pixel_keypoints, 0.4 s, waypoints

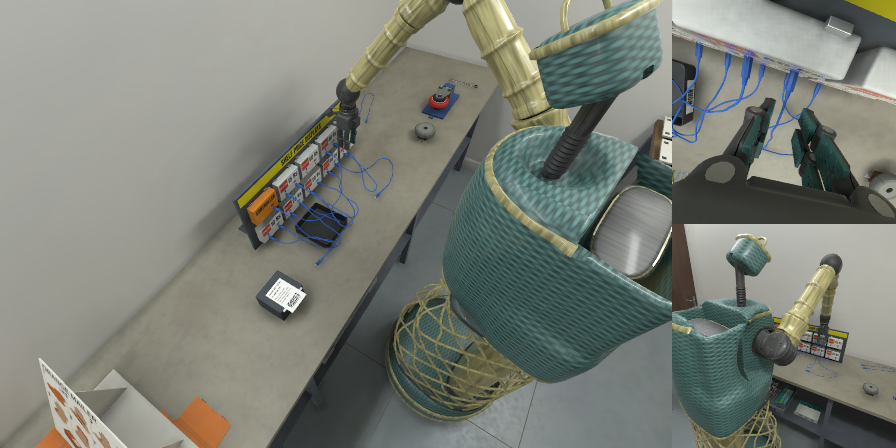R 44 -339 1382, 0 57 82, 54 -70 48, 34. Base. Camera 1912, -4 -59 -81

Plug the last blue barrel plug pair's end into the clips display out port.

R536322488532367487536355490 B500500500
